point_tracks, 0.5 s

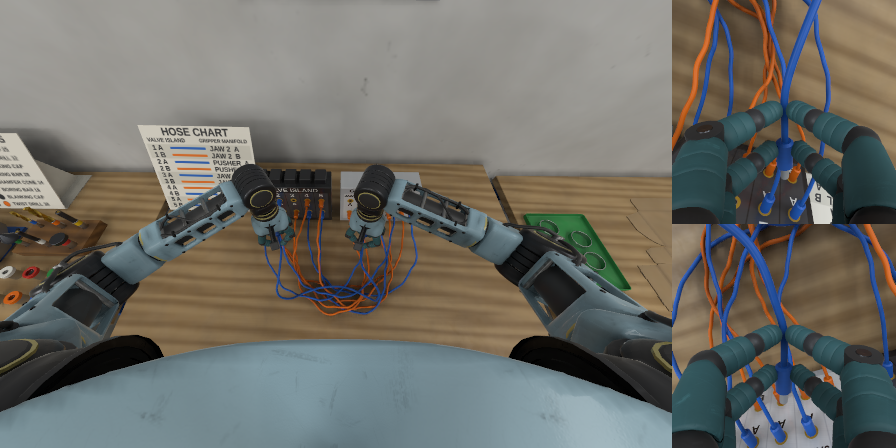R 77 40 626, 1 50 87, -94 -29 18, 2, tips 19 -9 130, 19 9 129, -19 12 130, -19 -12 130. L -161 38 627, -1 50 87, -95 27 -17, 1, tips 19 9 130, 19 -9 129, -19 -11 130, -19 13 130. Base. Head 0 60. Camera 1575, 0 -51 -86
0: (367.7, 214.5, 0.522)
1: (366.4, 238.5, 0.624)
2: (359.0, 236.2, 0.628)
3: (0.019, -0.009, 0.130)
4: (0.019, 0.009, 0.129)
5: (-0.019, 0.012, 0.130)
6: (-0.019, -0.012, 0.130)
10: (266.6, 213.7, 0.523)
11: (273.7, 237.7, 0.625)
12: (281.3, 235.5, 0.628)
13: (0.019, 0.009, 0.130)
14: (0.019, -0.009, 0.129)
15: (-0.019, -0.011, 0.130)
16: (-0.019, 0.013, 0.130)
base: (0.000, 0.000, 0.000)
head: (0.002, 1.039)

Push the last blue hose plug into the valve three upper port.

0: (353.1, 196.9, 0.586)
1: (353.5, 220.0, 0.690)
2: (347.0, 219.9, 0.690)
3: (0.019, 0.010, 0.119)
4: (0.019, -0.019, 0.112)
5: (-0.019, -0.019, 0.112)
6: (-0.019, 0.019, 0.112)
10: (281.4, 196.1, 0.586)
11: (286.2, 219.1, 0.691)
12: (292.7, 219.2, 0.691)
13: (0.019, -0.010, 0.119)
14: (0.019, 0.019, 0.112)
15: (-0.019, 0.020, 0.111)
16: (-0.019, -0.019, 0.111)
